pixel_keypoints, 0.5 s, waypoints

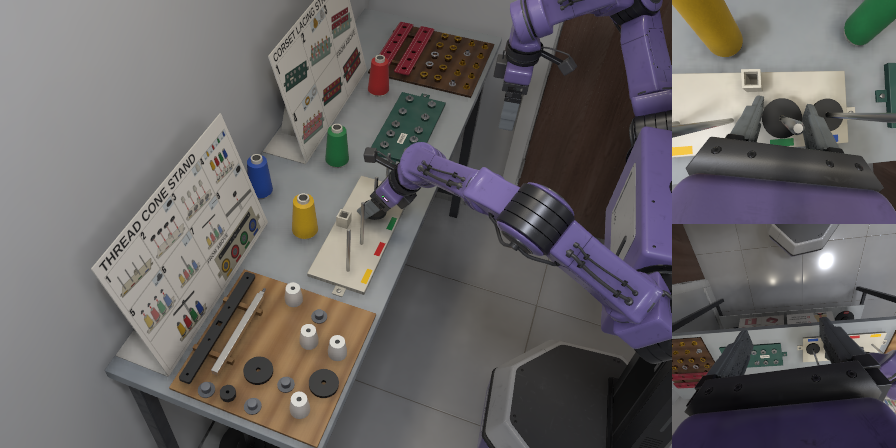R 359 -239 1378, 0 67 75, -29 72 -64, 94. L 80 -46 1477, -44 33 83, 57 -62 55, 55. Base. Camera 1131, 0 -66 -75

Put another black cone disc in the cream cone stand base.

R683253500 L563450514543466511527493514 B500500500
